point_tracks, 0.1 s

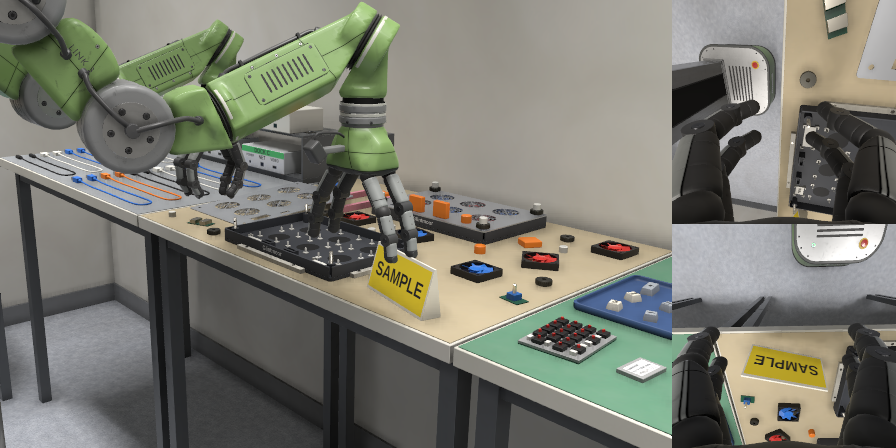R 32 18 972, -1 97 26, -67 -20 72, 126, tips 18 -74 147, 18 74 147, -18 74 147, -18 -74 147. L -228 -63 1327, -8 99 13, 73 -3 68, 58, tips 18 41 147, 18 -33 147, -18 -33 147, -18 33 147. Base. Camera 382, 1 -97 -26
0: (361.1, 146.3, 0.941)
1: (399.5, 248.7, 0.919)
2: (323.3, 225.1, 1.024)
3: (0.018, -0.074, 0.147)
4: (0.018, 0.074, 0.147)
5: (-0.018, 0.074, 0.147)
6: (-0.018, -0.074, 0.147)
10: (212.7, 121.2, 1.311)
11: (226.8, 188.1, 1.353)
12: (190.2, 188.0, 1.300)
13: (0.018, 0.041, 0.147)
14: (0.018, -0.033, 0.147)
15: (-0.018, -0.033, 0.147)
16: (-0.018, 0.033, 0.147)
base: (0.000, 0.000, 0.000)

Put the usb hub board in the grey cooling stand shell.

0: (361.2, 146.5, 0.941)
1: (399.5, 248.8, 0.919)
2: (323.3, 225.2, 1.024)
10: (210.7, 122.0, 1.331)
11: (216.6, 187.6, 1.374)
12: (194.0, 188.0, 1.316)
13: (0.018, 0.030, 0.147)
14: (0.018, -0.030, 0.147)
15: (-0.018, -0.030, 0.147)
16: (-0.018, 0.030, 0.147)
